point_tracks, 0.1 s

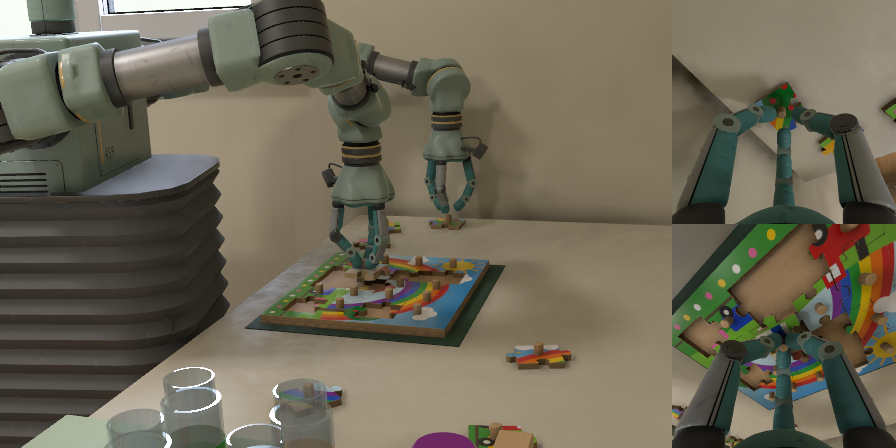R 45 53 1358, 4 97 24, 100 -6 7, 7, tips 0 -11 146, 9 5 146, -11 6 146. L 220 -39 1738, 4 97 24, -39 23 -89, 22, tips 0 19 146, 16 -9 146, -17 -9 146. Base. Camera 439, -5 -97 -24
0: (361.6, 181.1, 1.329)
1: (355.8, 258.2, 1.357)
2: (373.1, 257.0, 1.359)
3: (0.000, -0.011, 0.146)
4: (0.009, 0.005, 0.146)
5: (-0.011, 0.006, 0.146)
10: (446.0, 142.7, 1.709)
11: (443.9, 205.5, 1.719)
12: (449.8, 200.9, 1.756)
13: (0.000, 0.019, 0.146)
14: (0.016, -0.009, 0.146)
15: (-0.017, -0.009, 0.146)
base: (0.000, 0.000, 0.000)

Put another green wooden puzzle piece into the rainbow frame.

0: (361.2, 181.3, 1.335)
1: (357.7, 257.8, 1.364)
2: (370.5, 256.9, 1.366)
3: (0.000, -0.004, 0.142)
4: (-0.001, -0.001, 0.140)
5: (0.000, 0.001, 0.141)
10: (446.2, 143.9, 1.715)
11: (444.6, 206.4, 1.725)
12: (450.2, 201.6, 1.763)
14: (0.017, -0.009, 0.146)
15: (-0.017, -0.010, 0.146)
